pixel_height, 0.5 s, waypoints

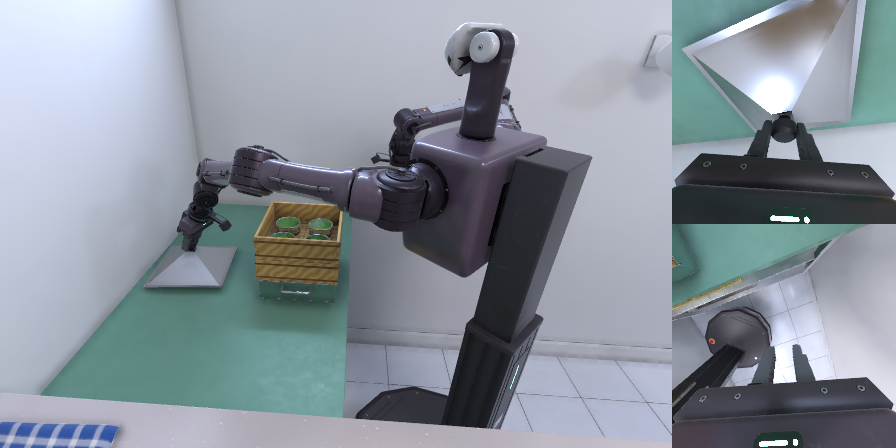R 228 546 1192, -1 100 0, 31 0 95, 24. L -439 622 997, -40 90 16, -36 0 -93, 33. Base. Camera 715, 2 47 88, 100 -3 0

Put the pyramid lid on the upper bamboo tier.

R394201170 L207193270500501500490 B500500500
